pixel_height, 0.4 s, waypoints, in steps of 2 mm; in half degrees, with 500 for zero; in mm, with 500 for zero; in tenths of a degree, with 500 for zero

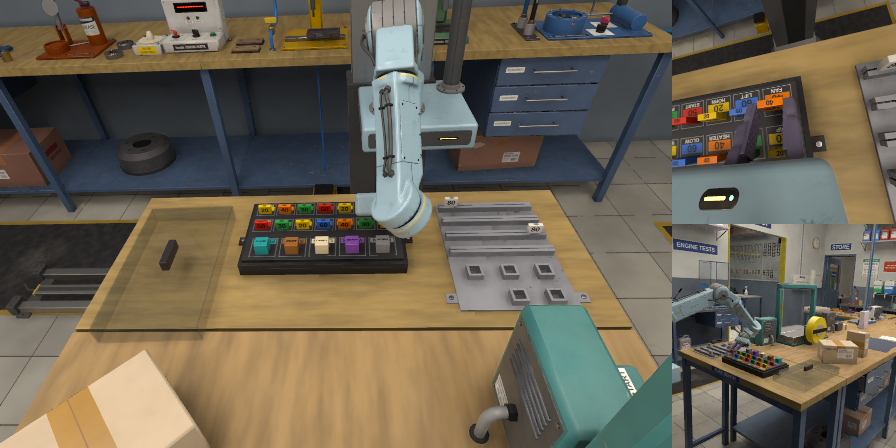R 94 551 693, 3 57 82, 100 -1 -2, 26. Base. Camera 1485, -3 66 75, 100 5 0

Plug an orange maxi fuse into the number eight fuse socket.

R391201465500500500490 B500500500
